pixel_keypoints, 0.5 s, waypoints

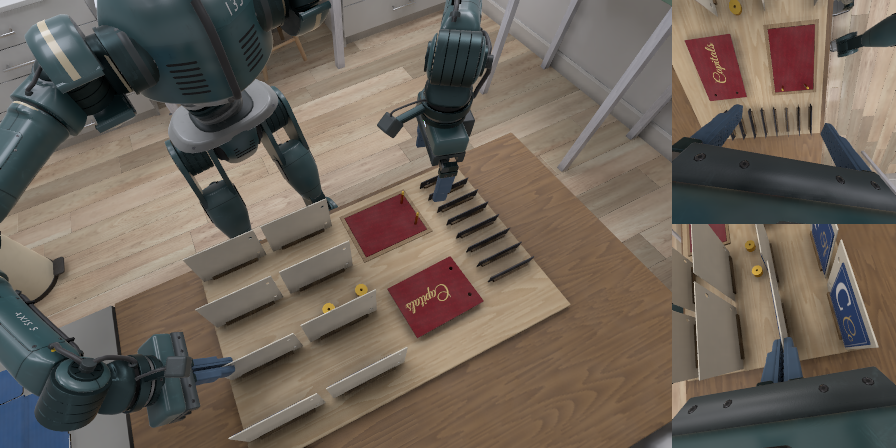R -180 231 579, 57 18 80, 42 77 -48, 3. L 164 -99 621, 9 50 86, -12 -85 51, 110. Base. Camera 700, -8 -50 -86

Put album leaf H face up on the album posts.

R275733280365679327369698335 L608331491 B500500500
